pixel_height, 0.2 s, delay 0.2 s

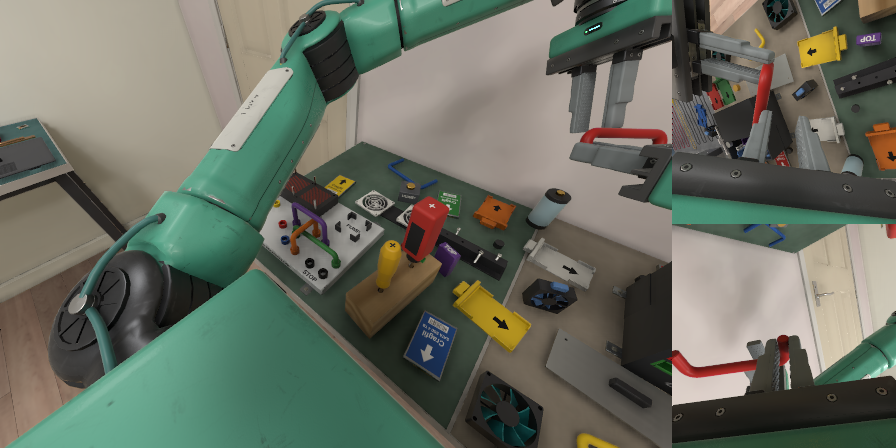R 308 153 269, -18 31 93, -98 -5 -17, 11. L 344 140 326, 10 85 -52, -18 53 83, 26. Base. Camera 474, 0 71 70, 100 0 0

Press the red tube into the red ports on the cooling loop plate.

R592142332506495496489 L595122331503499500499 B500500500
